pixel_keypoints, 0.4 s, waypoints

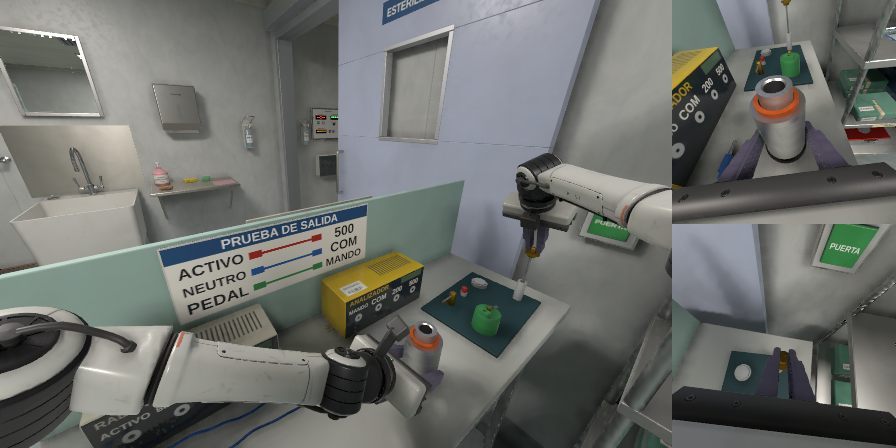R 538 59 666, 46 64 61, 58 30 -75, 13. L 170 285 501, 63 32 71, 65 28 -71, 67. Base. Camera 1367, 0 -93 -38

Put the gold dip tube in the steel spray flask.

R700457430691505438703509447 L554715498600727505566688493 B500500500
